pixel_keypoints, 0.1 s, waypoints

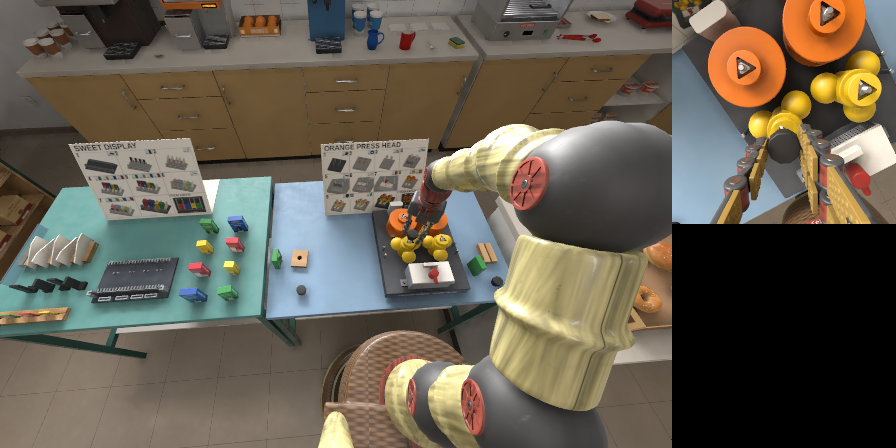R 257 32 856, 0 53 85, 91 36 -22, 33. Base. Camera 929, 0 -54 -84

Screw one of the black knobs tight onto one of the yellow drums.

R586486511569512509581520511 B500501500
